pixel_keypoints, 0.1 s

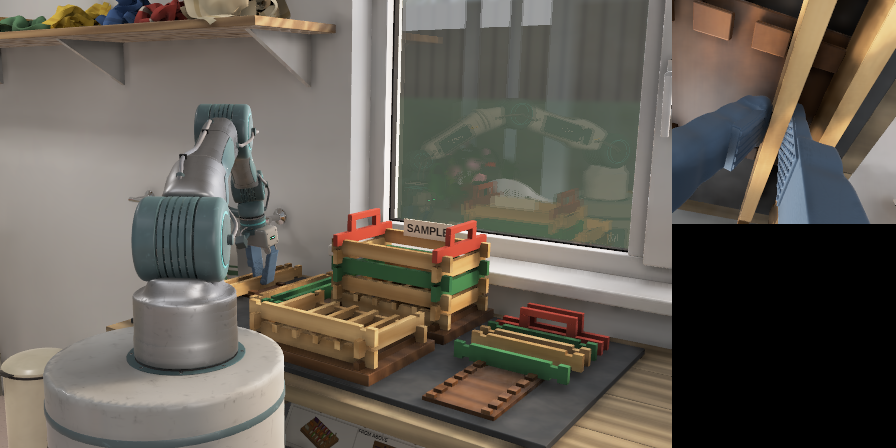R -190 143 1864, 9 94 32, -79 -13 60, 11. Base. Camera 526, 1 -98 -18

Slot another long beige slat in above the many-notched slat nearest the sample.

R418505499428573500422571497 B500500500
